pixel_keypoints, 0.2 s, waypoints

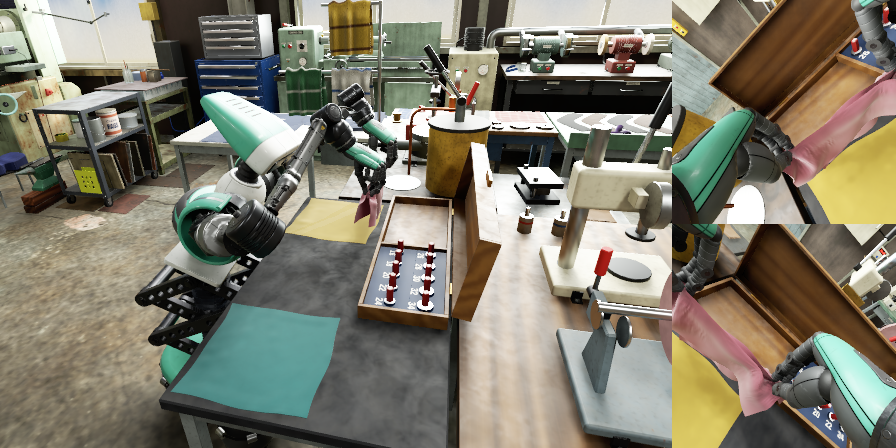R 89 -89 1109, 4 88 48, 100 0 -8, 0, tips 14 37 125, 23 50 125, 7 52 126, -10 42 56, -22 42 51. L 137 -173 1267, 3 88 47, -91 -17 37, 0, tips 16 -48 121, 23 -57 126, 5 -55 125, -10 -43 56, -22 -42 51. Base. Camera 606, -3 -88 -47

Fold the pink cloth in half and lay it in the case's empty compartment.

R541388506536454506543454506t506544475i495481490m497478486r500500500l500500500 L551360506547417505554418505t504471482i496523489m499518489r500500500l500500500 B500500500
